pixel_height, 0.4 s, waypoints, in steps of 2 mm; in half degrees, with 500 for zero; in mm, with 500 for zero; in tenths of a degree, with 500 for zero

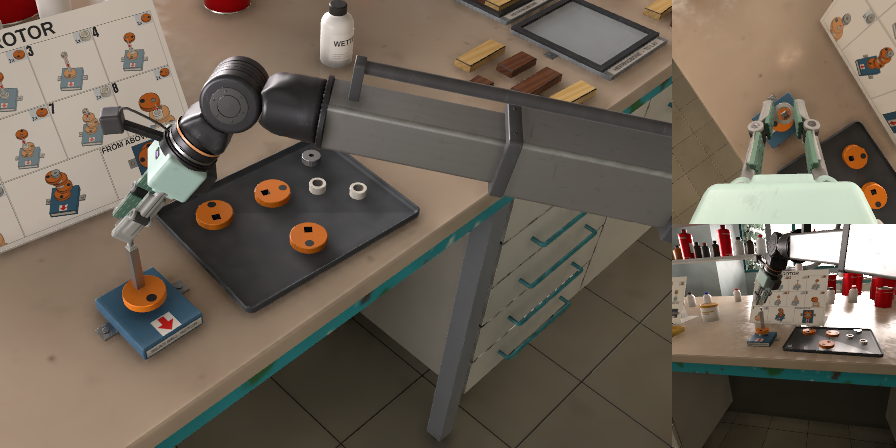R -236 673 710, -62 77 -10, -17 0 99, 25. Base. Camera 1746, 3 69 73, 100 -4 0

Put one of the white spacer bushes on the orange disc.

R132246513500501500490 B500500500
